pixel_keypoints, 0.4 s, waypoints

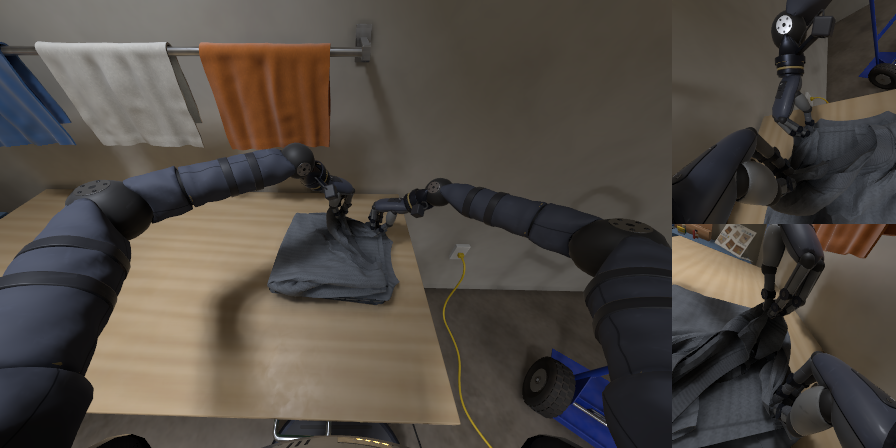R 124 18 716, -26 75 61, -81 -51 29, 0, tips 14 37 123, 21 48 125, 6 46 125, -13 47 122, -28 49 110. L 13 -30 644, 0 69 72, -83 40 -39, 0, tips 15 -39 125, 20 -54 126, 5 -52 127, -13 -47 122, -27 -49 109. Base. Head 0 46. Camera 1395, 0 -70 -72

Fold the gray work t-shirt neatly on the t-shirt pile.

R553462502540511500535506500t505530486i497481491m500491496r500500500l500501500 L504431500t504465483i500519492m500513493r500501500l500500500
